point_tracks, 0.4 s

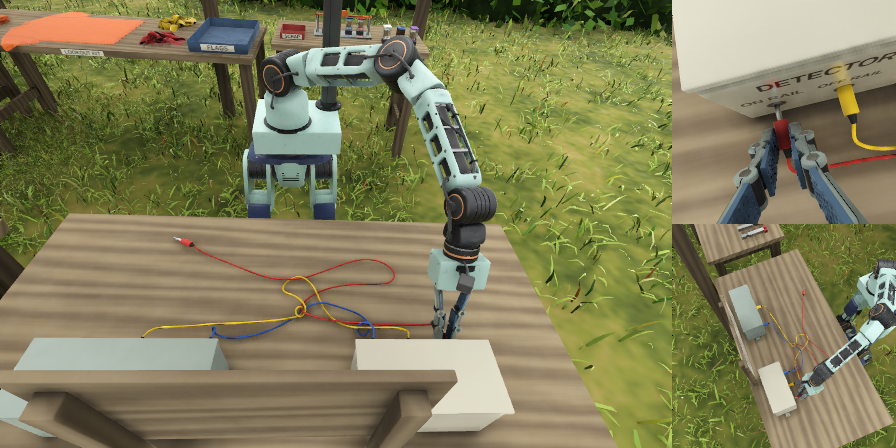R 228 228 680, -4 93 35, -100 -2 -8, 14. Base. Camera 697, 6 -70 -71
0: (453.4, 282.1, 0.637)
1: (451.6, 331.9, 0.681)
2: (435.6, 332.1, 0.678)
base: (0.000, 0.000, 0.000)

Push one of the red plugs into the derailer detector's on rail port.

0: (455.1, 288.9, 0.626)
1: (450.5, 340.1, 0.667)
2: (441.0, 340.2, 0.665)
